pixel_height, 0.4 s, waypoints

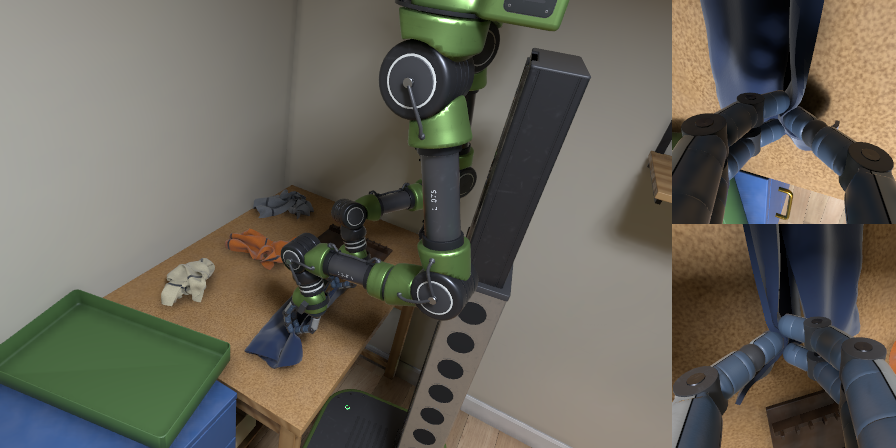R 111 830 1020, -26 96 14, -83 -29 48, 0, tips 0 -9 146, 12 5 147, -12 6 147. L 4 841 839, -24 96 14, 83 28 -48, 0, tips 0 8 146, 12 -5 147, -12 -6 147. Base. Camera 939, 7 52 85, 99 -13 0

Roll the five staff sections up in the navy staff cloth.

R329275119500500500500t500525486i500480489m500480489 L287320105500500500500t500474485i500520490m500519490 B500500500
